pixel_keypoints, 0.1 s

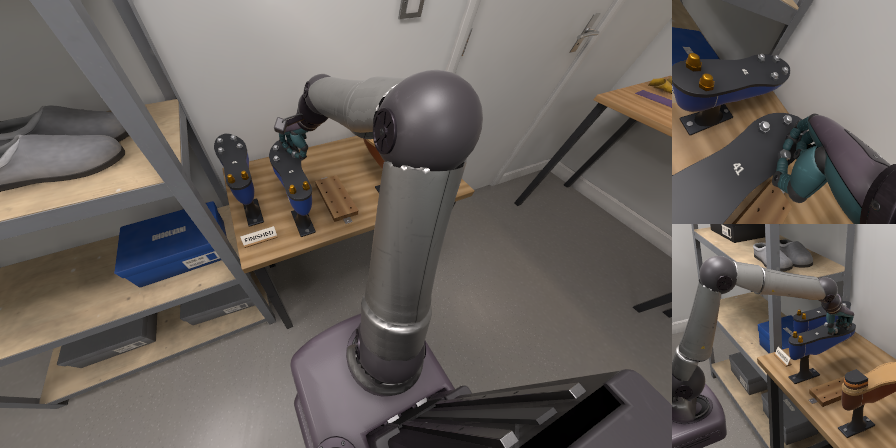R -120 -199 730, 1 61 79, -73 -53 42, 4, tips 18 32 106, 19 60 108, 6 43 67, -9 40 59, -21 40 53. Base. Camera 627, 0 -61 -79

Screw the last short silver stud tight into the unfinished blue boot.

R453342500459402502458397500t501507496i502490495m500500498r500501498l500501498 B500500500
